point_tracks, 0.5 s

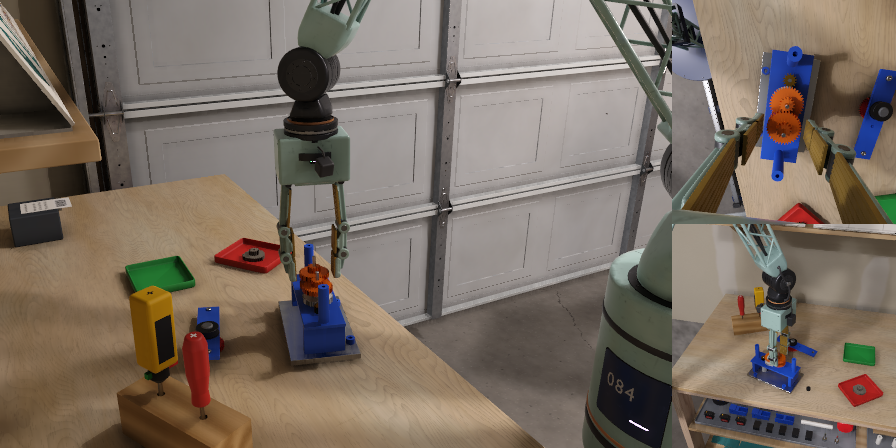R -39 71 1152, 1 93 37, -98 7 -16, 66. Camera 1482, 0 -93 -37
0: (311.5, 199.6, 1.108)
1: (336.5, 260.9, 1.159)
2: (289.0, 264.9, 1.145)

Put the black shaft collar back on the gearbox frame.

0: (309.6, 170.0, 1.104)
1: (334.8, 232.7, 1.156)
2: (287.1, 236.4, 1.142)
